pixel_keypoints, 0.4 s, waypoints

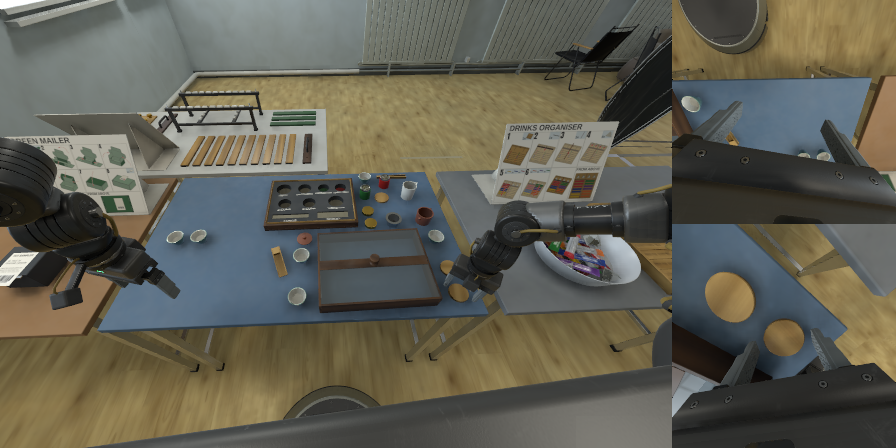R 370 194 714, 0 65 76, 81 44 -38, 73. L -395 131 507, 0 65 76, -98 -15 13, 110. Base. Camera 694, 0 -65 -76

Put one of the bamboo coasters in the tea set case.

R639568509607586508638611508 L271545500
